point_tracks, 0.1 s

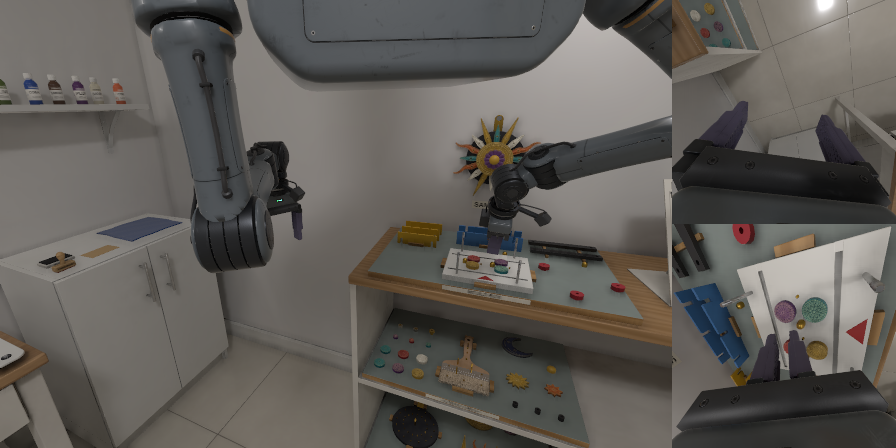R 425 60 881, 15 73 67, -39 66 -64, 17. L -144 39 834, 4 94 33, -82 22 -53, 94. Base. Camera 456, -4 -94 -33
0: (501.0, 211.7, 0.801)
1: (493.1, 240.5, 0.893)
2: (492.1, 250.1, 0.869)
10: (274.1, 192.4, 0.794)
11: (257.8, 243.9, 0.803)
12: (298.3, 232.9, 0.864)
base: (0.000, 0.000, 0.000)

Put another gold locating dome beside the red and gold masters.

10: (274.1, 192.4, 0.794)
11: (257.8, 243.9, 0.803)
12: (298.4, 232.9, 0.864)
